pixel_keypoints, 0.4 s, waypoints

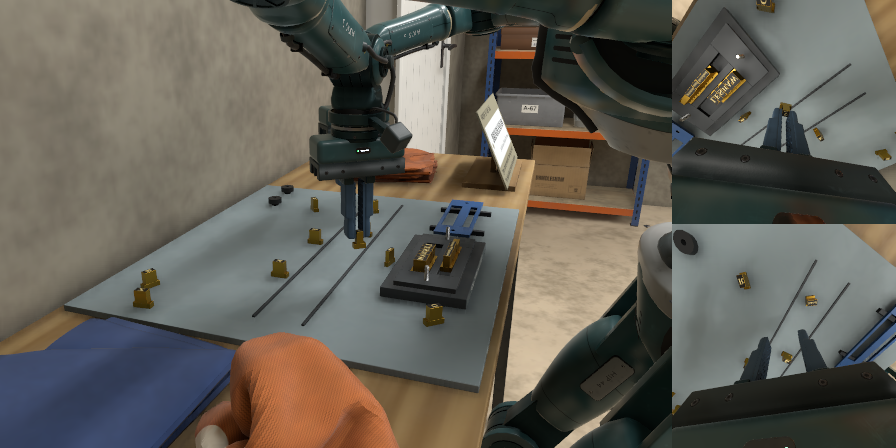R 30 -82 1008, 0 94 33, 93 -12 34, 39. L 27 4 760, 1 94 34, -96 11 -26, 8. Base. Camera 355, -1 -94 -34

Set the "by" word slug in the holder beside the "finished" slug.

R518323498501430499532425499 L540367500532501513547506487 B500500500
